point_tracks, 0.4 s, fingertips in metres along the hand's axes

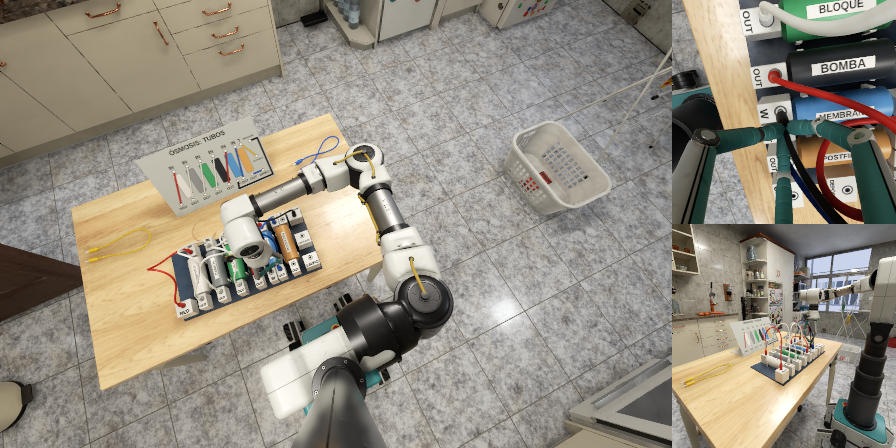R -223 141 1010, 0 36 93, 28 -89 35, 1, tips 0 -5 200, 9 5 201, -5 3 200. Base. Camera 1122, 0 -36 -93
0: (259.5, 255.8, 0.898)
1: (266.7, 268.3, 1.006)
2: (269.0, 262.3, 1.013)
3 thumb: (0.000, -0.005, 0.200)
4 index: (0.009, 0.005, 0.201)
5 middle: (-0.005, 0.003, 0.200)
base: (0.000, 0.000, 0.000)

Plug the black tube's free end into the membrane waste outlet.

0: (259.3, 258.5, 0.903)
1: (265.4, 273.5, 1.007)
2: (269.9, 261.7, 1.022)
3 thumb: (0.000, 0.014, 0.192)
4 index: (-0.016, -0.009, 0.189)
5 middle: (0.017, -0.010, 0.188)
